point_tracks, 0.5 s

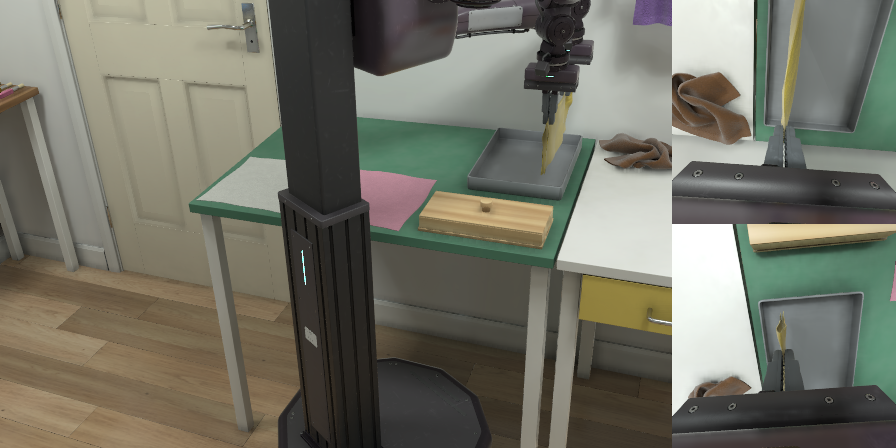R 481 -239 1769, 7 87 49, -92 -14 38, 2. L 560 -327 1915, 7 87 48, -91 -13 38, 2. Base. Camera 862, -7 -87 -49
0: (551.4, 65.8, 1.711)
1: (553.0, 117.7, 1.765)
2: (543.0, 116.8, 1.774)
10: (567.8, 40.6, 1.857)
11: (559.7, 88.7, 1.920)
12: (569.0, 89.3, 1.911)
base: (0.000, 0.000, 0.000)

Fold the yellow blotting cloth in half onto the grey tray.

0: (549.9, 69.9, 1.716)
1: (553.5, 121.4, 1.769)
2: (544.4, 121.0, 1.777)
10: (566.3, 44.6, 1.863)
11: (560.6, 92.6, 1.923)
12: (569.0, 92.9, 1.915)
